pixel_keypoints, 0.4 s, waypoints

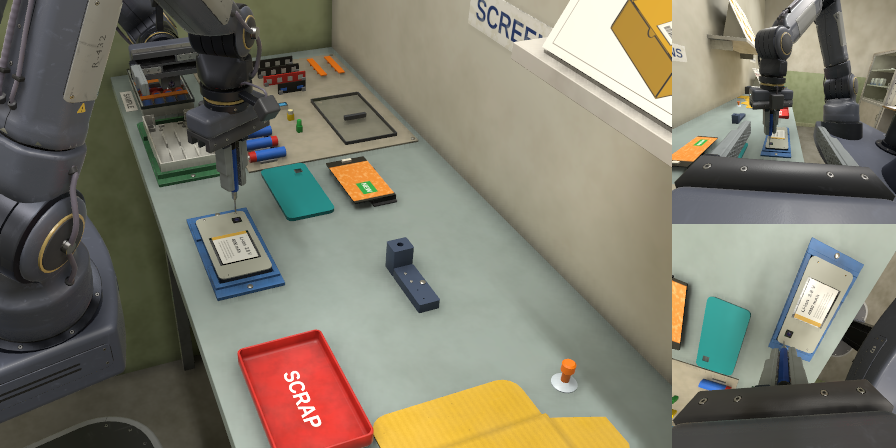R -149 -65 1066, -2 82 57, -66 42 -62, 12. L -242 -219 1134, 37 54 -76, -93 21 -31, 94. Base. Camera 640, 1 -82 -58

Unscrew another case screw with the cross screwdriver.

R391322501404434491391433511 L328245500 B500500500
